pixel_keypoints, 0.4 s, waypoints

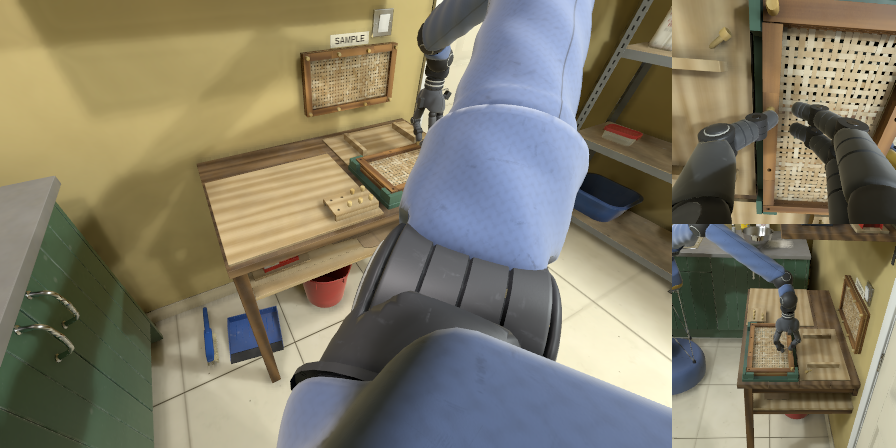R 316 -312 1086, 0 74 68, 45 61 -66, 16, tips 0 -19 176, 15 19 178, -15 19 178. Base. Head -63 42. Camera 582, 0 -74 -67

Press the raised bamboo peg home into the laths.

R589316472578363477586371469t500496502i500500500m500500500 B500500500
